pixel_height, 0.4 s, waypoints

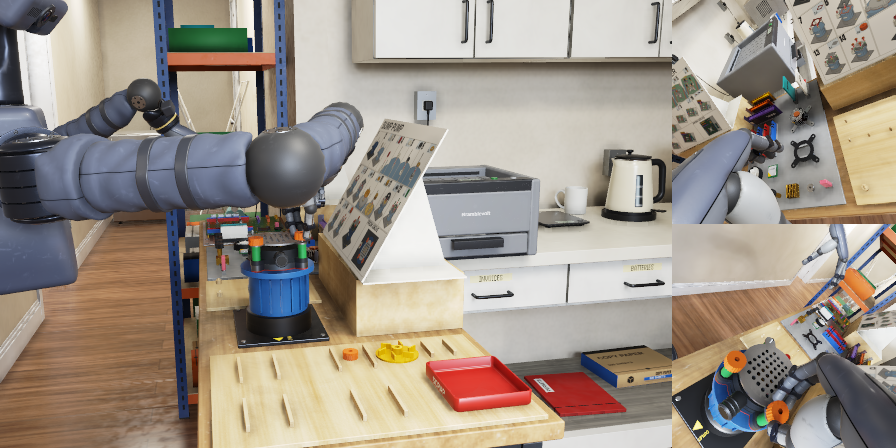R -63 249 1158, -2 100 4, -52 -4 85, 18, tips 15 30 124, 24 64 125, 6 63 125, -10 42 56, -22 41 51. L -321 206 1515, 0 100 0, -85 0 -53, 96, tips 15 12 123, 21 -106 124, 4 -106 125, -13 -107 122, -28 -104 102. Base. Camera 446, 0 20 98, 100 1 0

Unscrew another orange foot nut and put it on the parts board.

R300230196500395500485t501514496i499496499m500495498r500500501l501500500 L196180240500500500500 B500500500
